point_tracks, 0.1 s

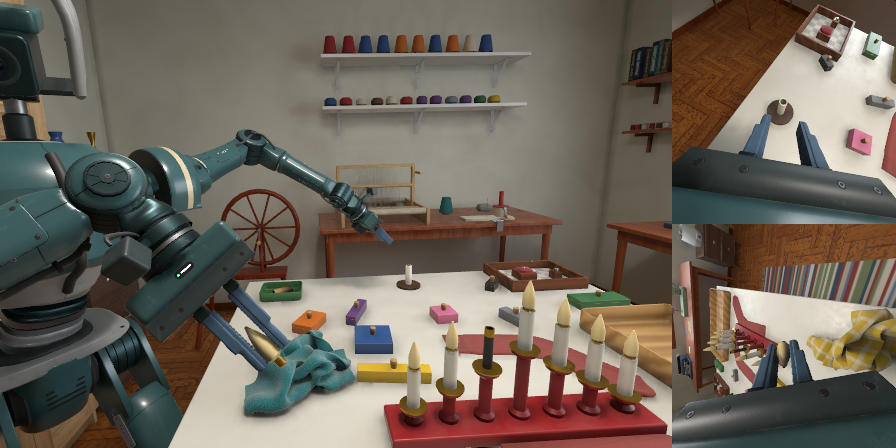R -69 122 345, 69 72 8, -67 68 -31, 17. L 155 46 1107, 67 62 40, 36 19 -91, 36. Base. Camera 1206, -3 -98 -20
0: (176.6, 260.0, 0.335)
1: (278.3, 331.8, 0.350)
2: (251.0, 361.2, 0.339)
10: (359.5, 213.6, 1.059)
11: (388.3, 239.6, 1.082)
12: (379.5, 235.5, 1.133)
base: (0.000, 0.000, 0.000)

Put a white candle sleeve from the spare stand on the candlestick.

0: (176.4, 260.0, 0.335)
1: (277.2, 332.9, 0.350)
2: (251.9, 360.1, 0.339)
10: (365.6, 224.1, 1.075)
11: (393.9, 249.5, 1.097)
12: (385.0, 245.0, 1.148)
